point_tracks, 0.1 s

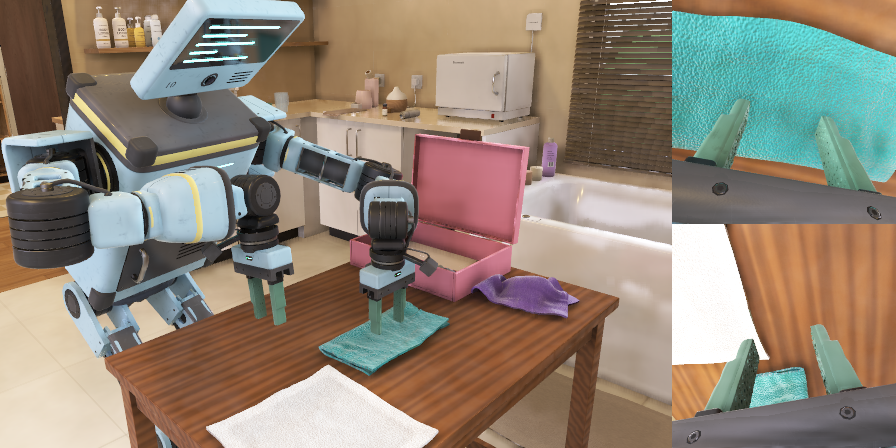R -115 155 977, 11 97 20, -68 -8 73, 46. L 101 190 1106, 2 95 31, -71 23 -67, 58. Base. Camera 1287, -3 -95 -31
0: (258.9, 245.7, 0.952)
1: (280.2, 316.4, 0.953)
2: (257.6, 309.1, 1.001)
10: (386.9, 263.4, 1.069)
11: (373.5, 327.4, 1.080)
12: (399.1, 313.6, 1.131)
base: (0.000, 0.000, 0.000)

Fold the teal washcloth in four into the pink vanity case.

0: (258.9, 245.7, 0.952)
1: (280.2, 316.5, 0.953)
2: (257.6, 309.1, 1.001)
10: (386.5, 272.3, 1.074)
11: (373.5, 336.1, 1.084)
12: (398.3, 321.6, 1.137)
